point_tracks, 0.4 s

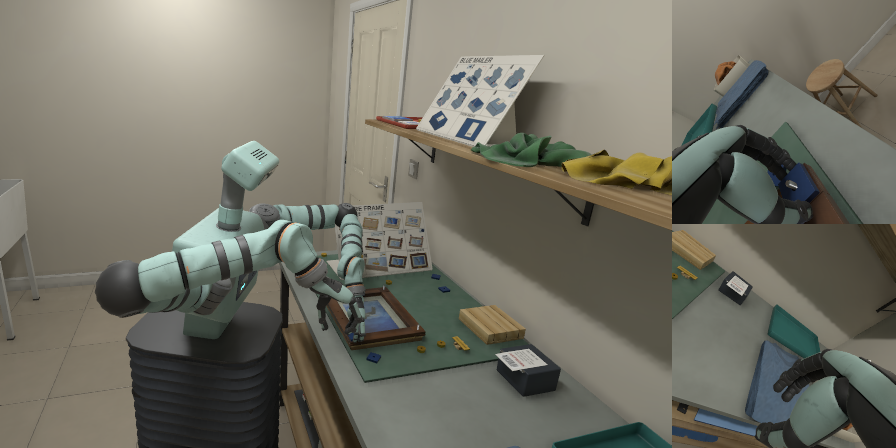R 2 204 889, -5 94 33, 99 8 -8, 33, tips 13 17 105, 20 62 105, 6 62 105. L 58 334 1341, -4 95 31, -31 -31 90, 31, tips 12 -15 105, 20 -58 106, 5 -58 106. Base. Camera 1635, 5 -94 -33
0: (339.1, 270.6, 0.850)
1: (322.7, 323.9, 0.891)
2: (349.0, 326.7, 0.887)
3: (0.013, 0.017, 0.105)
4: (0.020, 0.062, 0.105)
5: (0.006, 0.062, 0.105)
10: (356.2, 298.2, 1.303)
11: (351.2, 329.5, 1.363)
12: (357.1, 338.5, 1.318)
13: (0.012, -0.015, 0.105)
14: (0.020, -0.058, 0.106)
15: (0.005, -0.058, 0.106)
base: (0.000, 0.000, 0.000)

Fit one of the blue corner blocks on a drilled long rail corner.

0: (339.0, 270.5, 0.850)
1: (322.6, 323.9, 0.891)
2: (348.8, 326.6, 0.887)
3: (0.013, 0.017, 0.104)
5: (0.006, 0.061, 0.105)
10: (356.2, 298.1, 1.303)
11: (350.6, 328.6, 1.368)
12: (357.7, 339.5, 1.313)
13: (0.012, -0.009, 0.105)
14: (0.020, -0.066, 0.106)
15: (0.005, -0.067, 0.106)
